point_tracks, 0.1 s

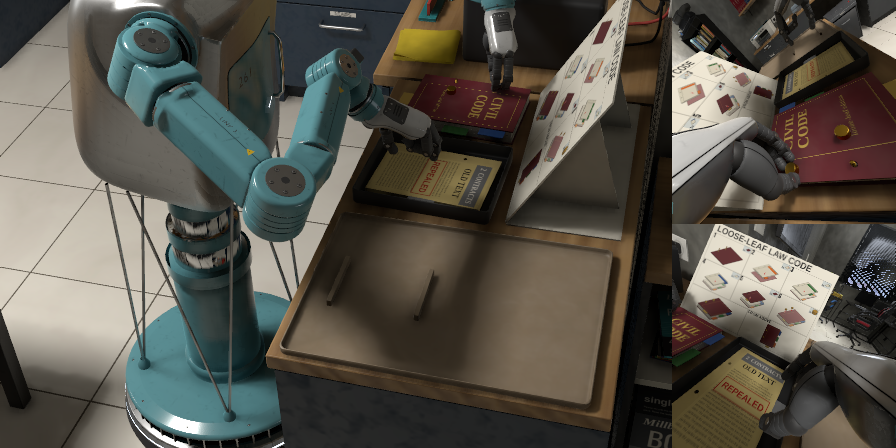R 132 -123 1794, 17 53 83, 93 18 -31, 37, tips 15 11 124, 15 82 126, 6 43 74. L 314 -281 2061, 4 77 64, -18 -63 76, 14, tips 16 -33 124, 24 -63 125, 6 -61 125. Base. Camera 1143, -5 -78 -63
0: (404.1, 106.7, 1.694)
1: (396.5, 148.0, 1.802)
2: (428.3, 153.4, 1.785)
3: (0.015, 0.011, 0.124)
4: (0.015, 0.082, 0.126)
5: (0.006, 0.043, 0.074)
10: (499.0, 25.1, 1.984)
11: (493.0, 74.9, 2.074)
12: (498.1, 84.0, 2.048)
13: (0.016, -0.033, 0.124)
14: (0.024, -0.063, 0.125)
15: (0.006, -0.061, 0.125)
base: (0.000, 0.000, 0.000)

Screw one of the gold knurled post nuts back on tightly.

0: (404.2, 106.5, 1.694)
1: (396.7, 148.0, 1.802)
2: (428.4, 153.3, 1.785)
3: (0.016, 0.011, 0.124)
4: (0.015, 0.083, 0.126)
5: (0.006, 0.044, 0.074)
10: (498.2, 25.1, 1.984)
11: (494.2, 77.0, 2.068)
12: (496.2, 82.4, 2.053)
13: (0.017, -0.046, 0.120)
14: (0.023, -0.057, 0.123)
15: (0.006, -0.055, 0.123)
